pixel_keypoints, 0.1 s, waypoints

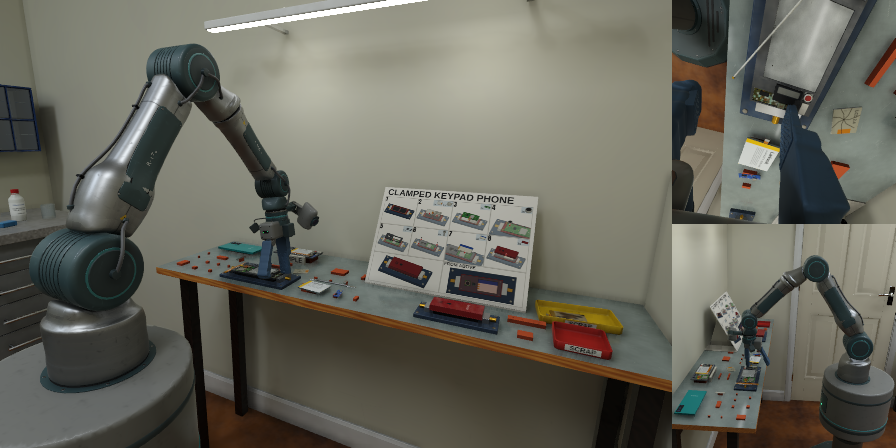R -150 133 1097, 11 98 16, 44 -19 88, 85. Base. Camera 405, 1 -98 -22

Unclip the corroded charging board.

R441507495436576495456560495 B500500500
